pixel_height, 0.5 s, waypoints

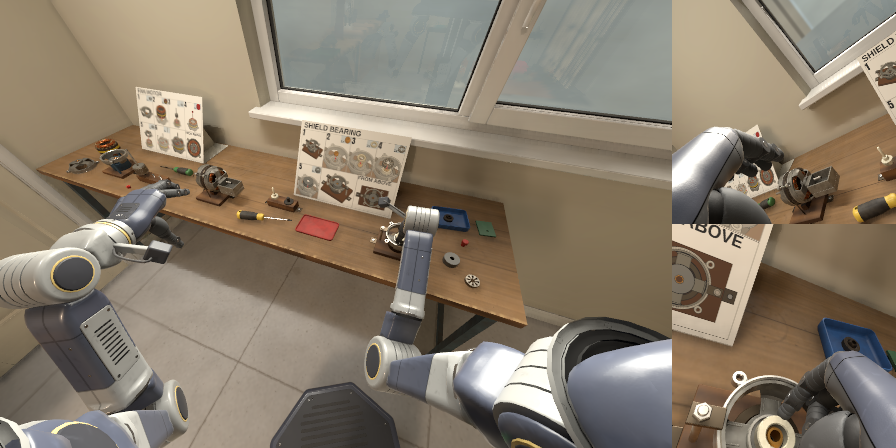R 218 573 466, -15 98 11, 61 0 80, 17, tips 15 25 125, 15 69 125, 6 44 68, -10 41 61, -21 40 55. L -342 356 342, -3 84 54, 4 55 -84, 96, tips 15 12 123, 21 -106 124, 4 -106 125, -13 -107 122, -28 -104 102. Base. Camera 640, 0 74 67, 100 0 0

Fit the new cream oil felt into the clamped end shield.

R400235063500500500497t500501499i500499500m500500500r500500500l500500500 L179216285 B500500500
